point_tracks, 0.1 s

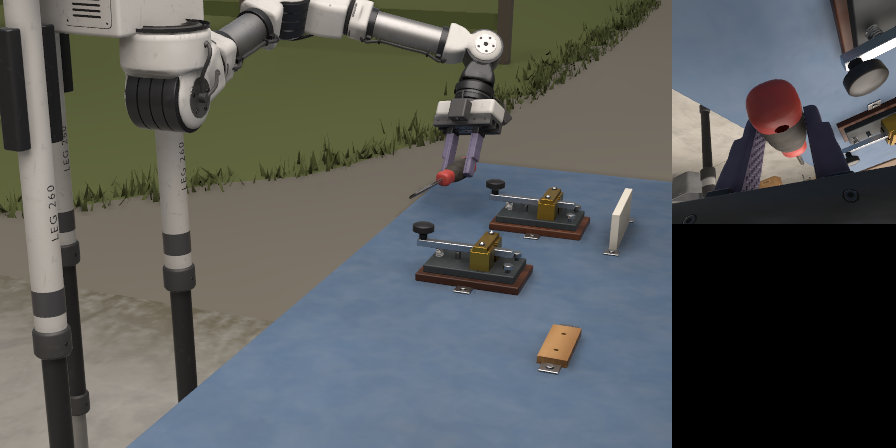R 209 -94 1725, -23 94 -25, 80 4 -59, 33. Base. Camera 1375, 0 -95 -31
0: (470.5, 104.3, 1.755)
1: (443.7, 168.0, 1.741)
2: (470.6, 168.1, 1.710)
base: (0.000, 0.000, 0.000)

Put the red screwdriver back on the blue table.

0: (468.3, 119.1, 1.787)
1: (447.8, 181.6, 1.765)
2: (459.2, 182.9, 1.756)
